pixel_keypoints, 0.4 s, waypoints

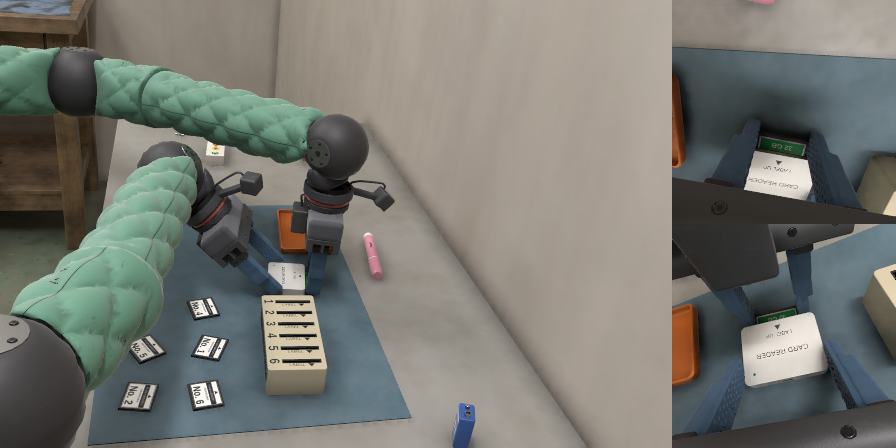R -93 70 1002, 63 67 39, 4 48 -88, 69. L -33 78 1009, -16 87 46, 4 48 -88, 42. Camera 567, 10 -87 -47

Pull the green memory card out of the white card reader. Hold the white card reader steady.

R378487499436548496433592504 L504471502492592507491563499
